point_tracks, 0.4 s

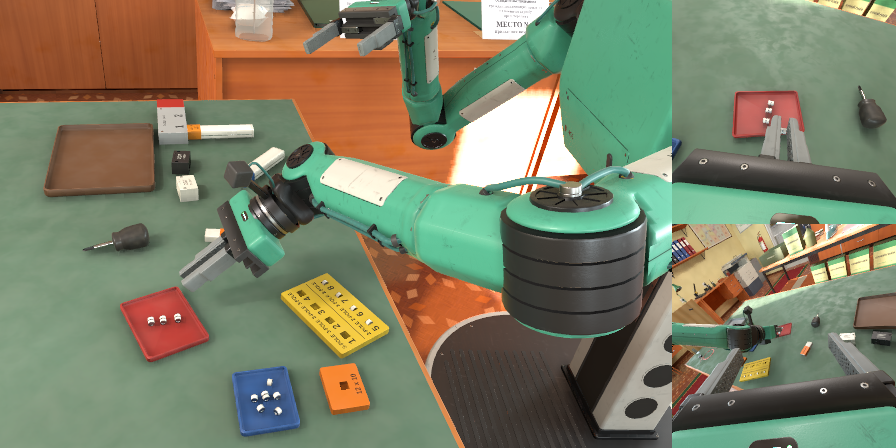R 2 -280 936, -64 59 -48, -71 -22 67, 110. L -187 69 774, -79 61 9, -35 -56 75, 9. Camera 568, 10 -82 -57
0: (382.3, 12.6, 0.994)
1: (366.8, 45.7, 0.892)
2: (308.2, 44.4, 0.980)
10: (263.3, 219.6, 0.764)
11: (189.6, 268.8, 0.785)
12: (193.3, 282.8, 0.764)

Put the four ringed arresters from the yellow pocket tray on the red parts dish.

0: (382.4, 12.7, 0.994)
1: (366.9, 45.7, 0.892)
2: (308.2, 44.4, 0.980)
10: (237.8, 239.8, 0.768)
11: (164.7, 286.2, 0.791)
12: (166.6, 299.4, 0.771)
